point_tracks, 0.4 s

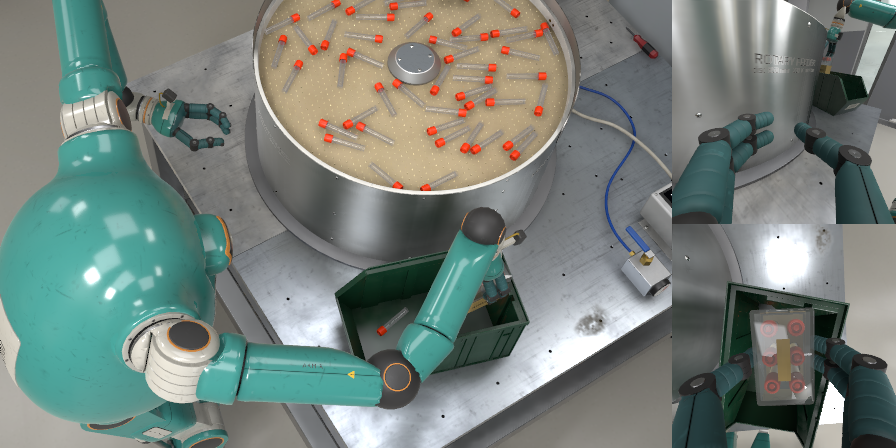R 278 101 1788, 14 40 91, 47 78 -42, 50, tips 0 -34 145, 12 33 146, -12 33 146. L -248 -193 2025, 95 31 -2, -28 81 -52, 22, tips 0 20 146, 12 -19 147, -12 -19 147. Base. Camera 2522, 4 -50 -87
0: (482.2, 253.0, 1.679)
1: (472.1, 261.8, 1.802)
2: (491.8, 291.7, 1.773)
3: (0.000, -0.034, 0.145)
4: (0.012, 0.033, 0.146)
5: (-0.012, 0.033, 0.146)
10: (166.3, 115.5, 2.027)
11: (216.0, 140.2, 2.014)
12: (222.6, 125.3, 2.035)
13: (0.000, 0.020, 0.146)
14: (0.012, -0.019, 0.147)
15: (-0.012, -0.019, 0.147)
base: (0.000, 0.000, 0.000)

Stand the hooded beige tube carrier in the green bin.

0: (476.9, 266.5, 1.725)
1: (469.5, 277.2, 1.845)
2: (484.5, 300.3, 1.822)
3: (0.000, -0.006, 0.136)
4: (0.012, 0.011, 0.141)
5: (-0.012, 0.011, 0.141)
10: (166.2, 115.5, 2.027)
11: (215.8, 140.3, 2.013)
12: (222.6, 125.2, 2.036)
13: (0.000, 0.021, 0.145)
14: (0.012, -0.020, 0.147)
15: (-0.012, -0.019, 0.146)
